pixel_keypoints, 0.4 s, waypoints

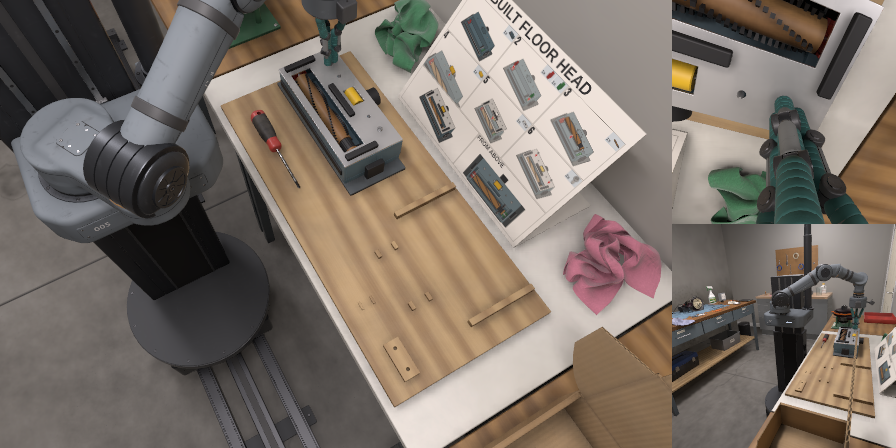R -13 -347 1058, 0 45 89, -100 4 -2, 2. Base. Camera 894, 0 -45 -89

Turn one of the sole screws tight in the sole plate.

R492183506496252506490254504 B500500500
